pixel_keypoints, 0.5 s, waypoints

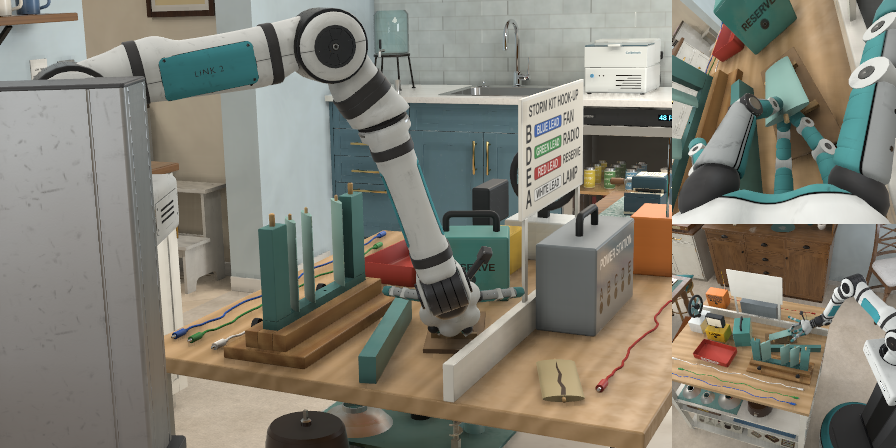R 202 154 1875, 16 23 96, -3 97 -23, 9, tips 0 -16 148, 111 -36 131, 7 9 149, -6 8 149, -113 -37 129. Base. Camera 620, -4 -98 -21

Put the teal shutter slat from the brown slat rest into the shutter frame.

R611606499616614499615632500t500517489i492502507m490487489r510486488l508502507 B500500500
